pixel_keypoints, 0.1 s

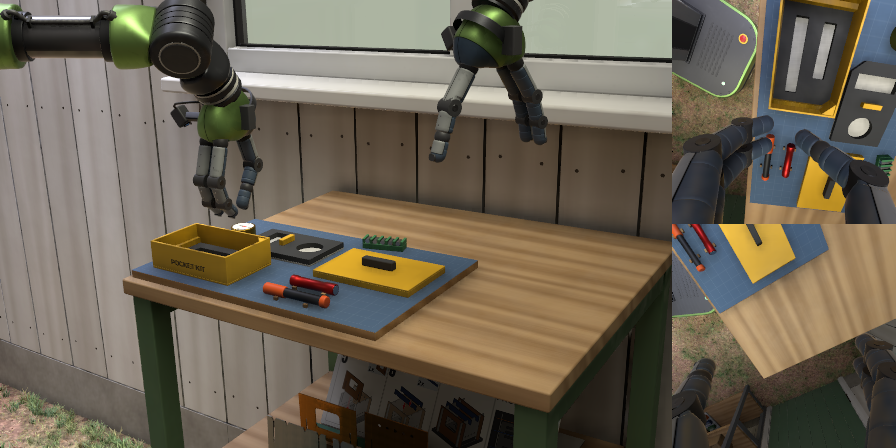R 179 -99 978, 4 95 30, 84 -19 50, 126, tips 0 -75 146, 12 74 147, -12 74 147. L -138 -30 1121, 4 95 30, 52 -28 81, 20, tips 0 19 145, 12 -18 147, -12 -18 147. Base. Camera 1237, -4 -95 -31

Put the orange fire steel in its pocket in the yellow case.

R659223494608393495701367495 L395335495411461497391473494t500500500i500500500m500500500 B511456482
